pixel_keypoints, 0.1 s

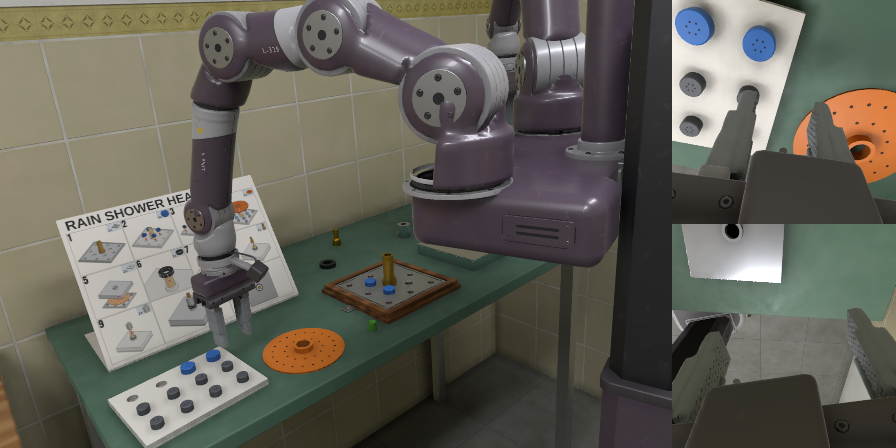R 404 -244 1262, 9 95 31, 61 -30 74, 94. L -182 193 921, 11 94 31, 69 -30 66, 42. Base. Camera 510, -10 -95 -31

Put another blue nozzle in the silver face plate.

R665272500655354500673343500 L355580485381662487353686484 B500500500
